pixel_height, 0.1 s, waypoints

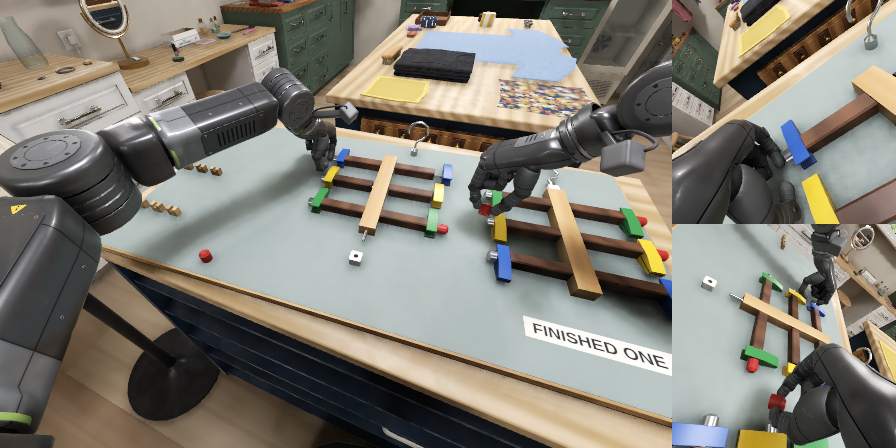R 246 314 340, 1 100 1, -80 0 61, 4, tips 15 34 124, 15 61 125, 7 45 63, -10 43 56, -22 42 51. L -30 374 558, 5 100 -1, -31 0 -95, 8, tips 18 -31 107, 18 -63 108, 7 -44 74, -10 -40 66, -22 -39 59. Base. Camera 390, -2 72 69, 100 2 0

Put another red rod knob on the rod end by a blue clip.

R477184068483557523496t502516495i502484494m500500500r500500500l501499501 L326164017500501499499t500500500i500500500m500500500r500500498l500499500 B500500500
